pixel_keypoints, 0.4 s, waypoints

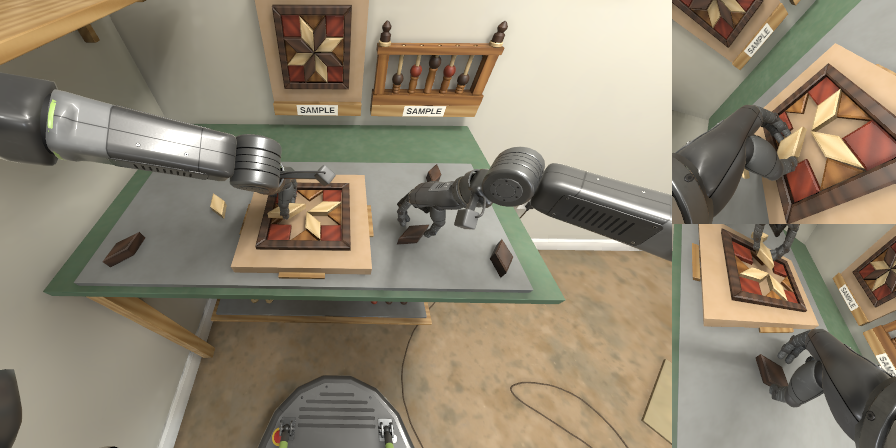R 184 4 578, 0 62 78, -75 -51 41, 42, tips 15 18 124, 24 75 126, 6 76 126, -10 40 66, -21 39 59. L -113 -40 588, -7 64 77, -2 77 -64, 31, tips 15 -24 125, 24 -70 125, 7 -69 126, -10 -42 56, -22 -42 51. Base. Head 1 47. Camera 519, 0 -62 -78

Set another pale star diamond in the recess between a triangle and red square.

R594443502593513499566490503t500500500i500500500m500500500r500500500l500500500 L446411500449484507451467491t501491498i500503500m500505499r500501500l500500500 B500500500
